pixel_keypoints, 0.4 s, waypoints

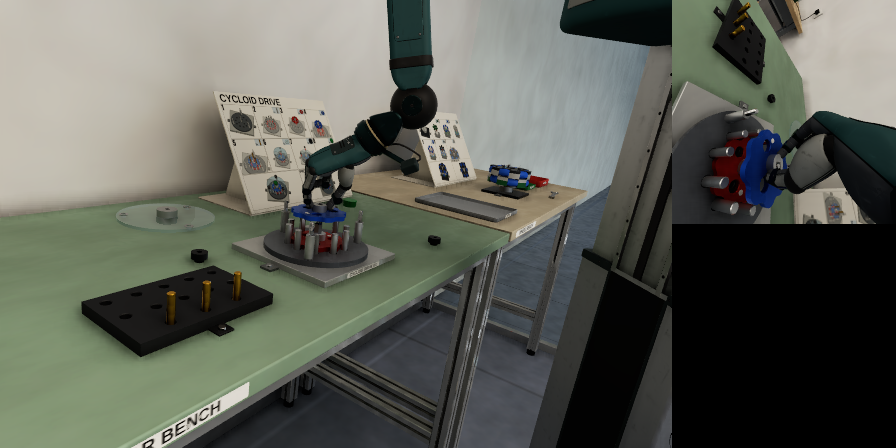R -30 -39 840, -25 74 63, -96 -7 -29, 13, tips 16 26 125, 16 63 126, 7 45 62. Base. Camera 297, 12 -95 -27

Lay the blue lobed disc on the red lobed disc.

R497404508486485505476484509t501513497i501489496m500500500 B500500500
